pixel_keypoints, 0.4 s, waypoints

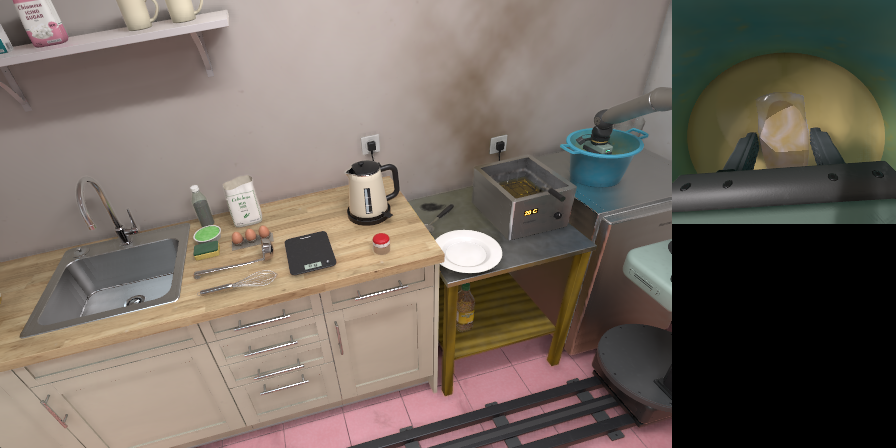R 1123 -246 1805, 13 81 57, -21 -54 82, 53. Base. Camera 1876, -13 -81 -57

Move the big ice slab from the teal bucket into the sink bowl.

R760375498759417501749409495
